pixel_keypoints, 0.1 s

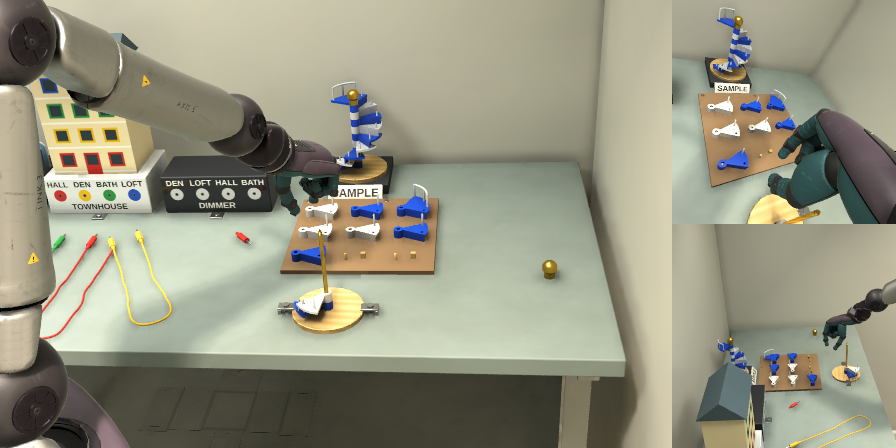R -46 -33 1262, 2 72 69, 74 -48 48, 10, tips 15 29 124, 15 65 126, 7 44 74, -10 40 66, -21 39 59. Base. Camera 1549, -8 -86 -50

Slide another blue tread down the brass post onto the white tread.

R463368526457470523470451528t500500500i500500500m500500499r500500500l500500499 B500500500
